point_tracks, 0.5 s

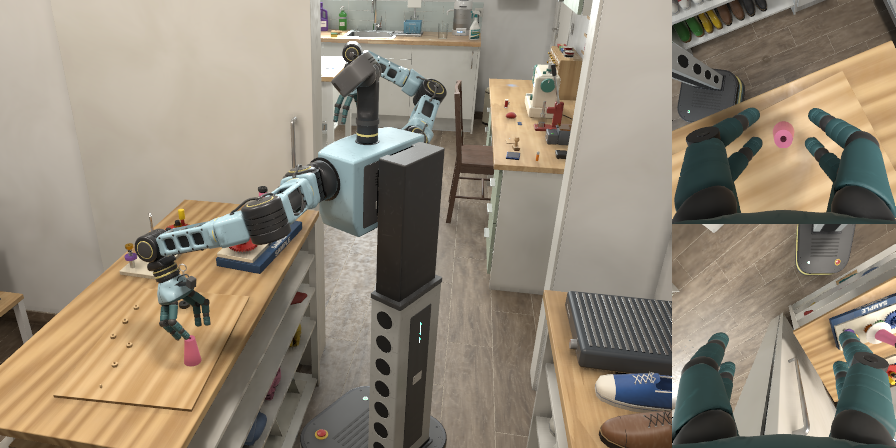R 57 -386 2144, 1 90 43, -67 33 -67, 112, tips 19 -66 131, 19 66 131, -19 66 131, -19 -66 131. L -353 253 1468, 37 92 16, -58 36 -73, 50, tips 19 33 131, 19 -33 131, -19 -33 131, -19 33 131. Base. Camera 979, -1 -90 -43
0: (351.1, 80.9, 2.092)
1: (362.8, 110.9, 2.187)
2: (338.6, 118.5, 2.100)
3: (0.019, -0.066, 0.131)
4: (0.019, 0.066, 0.131)
5: (-0.019, 0.066, 0.131)
6: (-0.019, -0.066, 0.131)
10: (170.3, 282.3, 1.449)
11: (179.5, 333.6, 1.442)
12: (201.2, 319.7, 1.494)
13: (0.019, 0.033, 0.131)
14: (0.019, -0.033, 0.131)
15: (-0.019, -0.033, 0.131)
16: (-0.019, 0.033, 0.131)
base: (0.000, 0.000, 0.000)

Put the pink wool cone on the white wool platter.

0: (351.1, 80.9, 2.092)
1: (362.8, 111.0, 2.188)
2: (338.6, 118.5, 2.100)
10: (170.9, 285.8, 1.453)
11: (181.5, 336.1, 1.449)
12: (200.0, 324.2, 1.494)
13: (0.019, 0.028, 0.131)
14: (0.019, -0.028, 0.131)
15: (-0.019, -0.028, 0.131)
16: (-0.019, 0.028, 0.131)
